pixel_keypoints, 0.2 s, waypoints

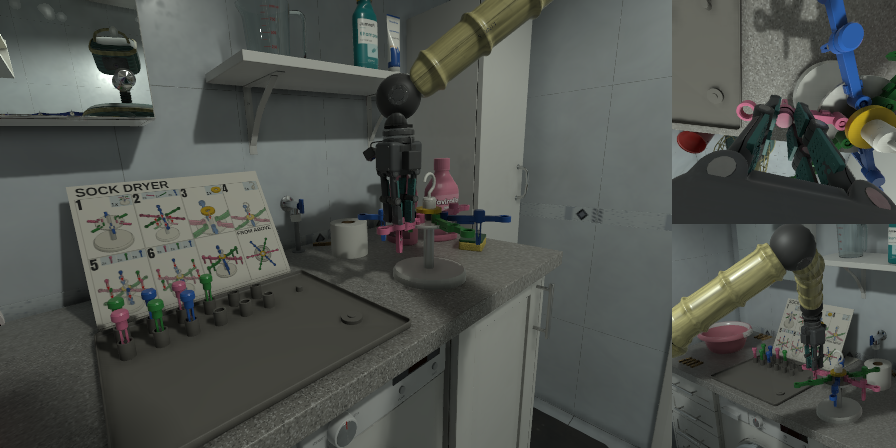R 132 -22 693, 5 97 23, 87 -16 47, 20. Base. Camera 307, -5 -97 -22

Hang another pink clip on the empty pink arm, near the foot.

R561397499552485496570480503 B500500500
